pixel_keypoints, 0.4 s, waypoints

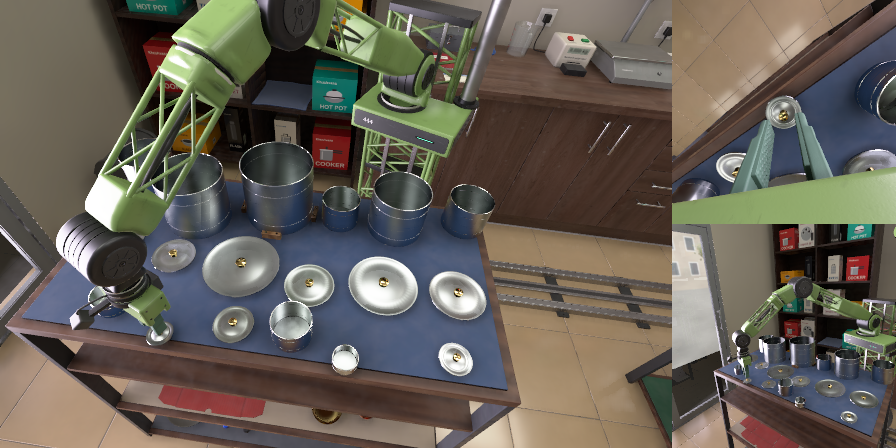R -358 201 696, -6 69 72, -87 -39 30, 28. Base. Camera 1610, 6 -69 -72

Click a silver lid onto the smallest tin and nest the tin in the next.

R303616536 B500500500
